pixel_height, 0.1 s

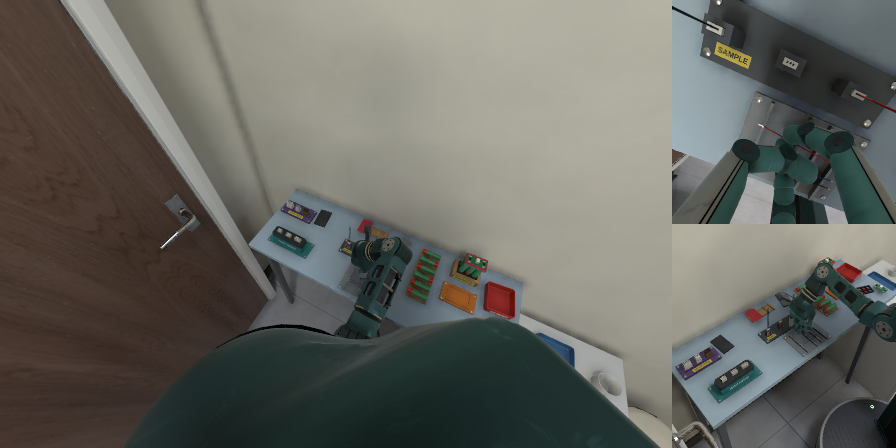R 89 789 364, -4 100 8, 82 8 -57, 9, tips 0 22 117, 7 4 150, -8 4 150. Base. Head -35 55. Camera 824, 0 82 57, 100 0 0

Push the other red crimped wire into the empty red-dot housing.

R359267044505492487491t500500499i497498498m503498498 B500500500
